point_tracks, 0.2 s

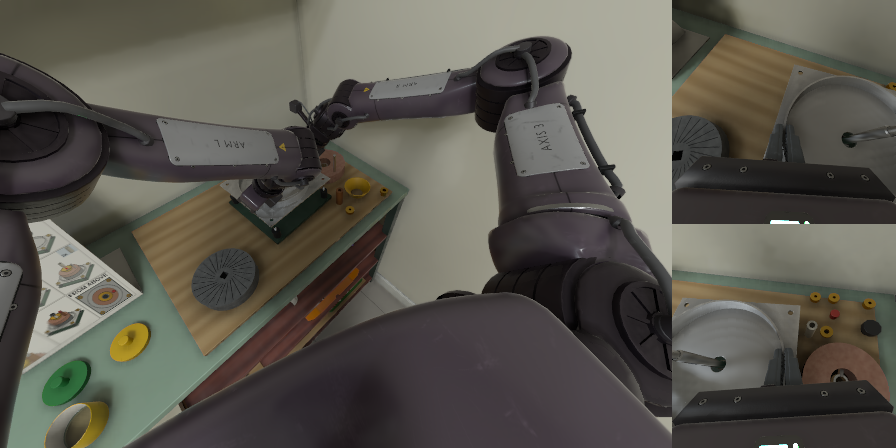R -129 -210 709, -56 18 81, 49 -71 50, 3. L -227 -64 606, -57 20 80, 47 -72 51, 4. Base. Head -25 54. Camera 1441, 0 -58 -82
0: (312.1, 138.2, 0.611)
1: (292.0, 158.8, 0.703)
2: (296.2, 154.7, 0.714)
10: (265.1, 184.3, 0.510)
11: (253.9, 196.3, 0.612)
12: (248.0, 202.1, 0.599)
base: (0.000, 0.000, 0.000)
head: (-0.441, 0.951)

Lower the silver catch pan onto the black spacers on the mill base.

0: (312.4, 138.6, 0.614)
1: (292.4, 159.2, 0.705)
2: (295.9, 155.6, 0.715)
10: (265.1, 185.3, 0.511)
11: (253.6, 197.1, 0.612)
12: (248.6, 202.0, 0.602)
